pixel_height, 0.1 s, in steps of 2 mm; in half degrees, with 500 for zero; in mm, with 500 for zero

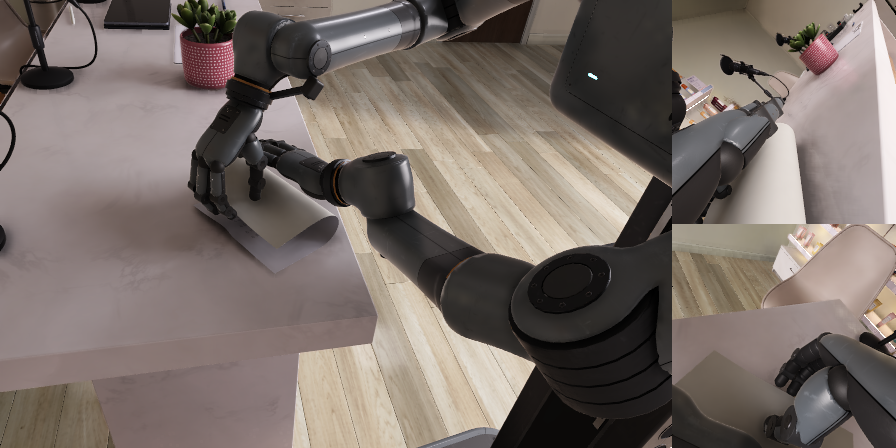R -100 434 594, 17 99 1, -69 12 -72, 33, tips 17 22 124, 26 71 125, 6 71 125, -15 72 121. L -41 475 658, -41 88 23, 64 45 -62, 28, tips 57 -103 74, 33 -142 96, 6 -153 101, -22 -144 97. Camera 1419, 6 62 79, 100 -9 0

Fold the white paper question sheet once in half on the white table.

R240200492500500500499t500500500i500500500m500499500r500500500 L283201470500500500499i500500500r500500500
